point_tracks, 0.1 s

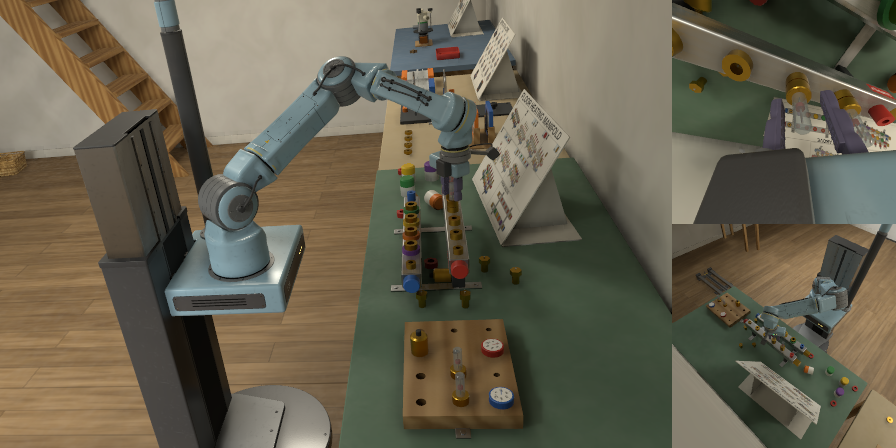R 281 -68 1470, 11 89 44, -45 -35 82, 36. Base. Camera 1591, -11 -89 -44
0: (453.9, 145.0, 1.417)
1: (463.0, 197.6, 1.447)
2: (448.3, 190.0, 1.493)
base: (0.000, 0.000, 0.000)

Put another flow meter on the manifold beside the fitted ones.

0: (454.0, 134.4, 1.406)
1: (463.0, 187.6, 1.436)
2: (448.2, 180.3, 1.482)
